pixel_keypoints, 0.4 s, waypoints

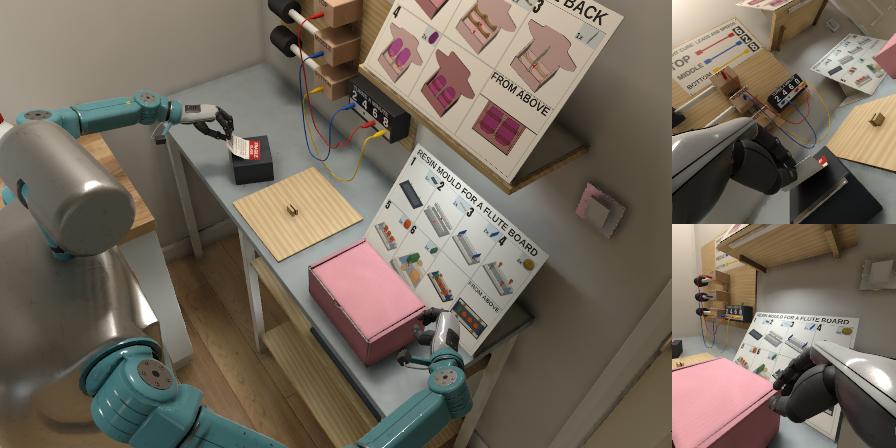R 176 207 1234, -39 2 92, 61 -74 27, 9, tips 15 35 124, 21 58 126, 4 58 125. L -302 -244 1641, 51 49 71, -84 47 27, 0, tips 16 -40 123, 22 -51 124, 4 -54 124. Base. Camera 1204, 2 -67 -74

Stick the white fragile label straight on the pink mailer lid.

R616660500580653501586641499t499499501i500500500m500500500 L366310487392355488398350488t501492498i498507497m500504498 B501500500
